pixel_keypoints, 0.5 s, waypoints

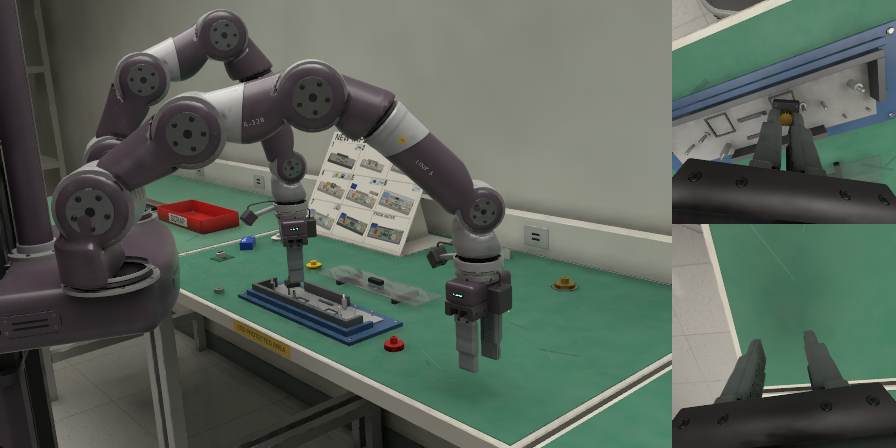R 209 191 1080, 6 97 25, 72 -22 66, 44. L -80 103 1502, 6 97 24, -15 -23 96, 12. Base. Camera 527, -6 -97 -24

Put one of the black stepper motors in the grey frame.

R640578500629706500654684500 L457492503460576499463580506
